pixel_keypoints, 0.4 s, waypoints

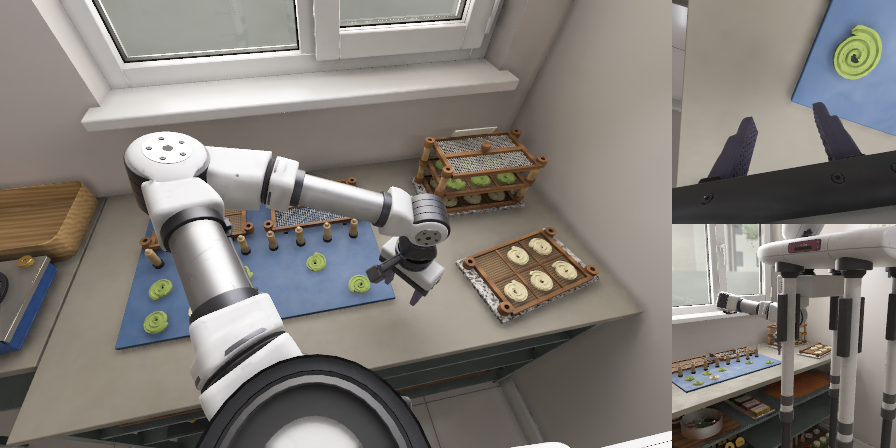R 140 137 636, 0 64 77, -69 -55 47, 57. Base. Head -10 50. Camera 1403, 0 -64 -77

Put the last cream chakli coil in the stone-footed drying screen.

R492556494503623491484581501 B500500500
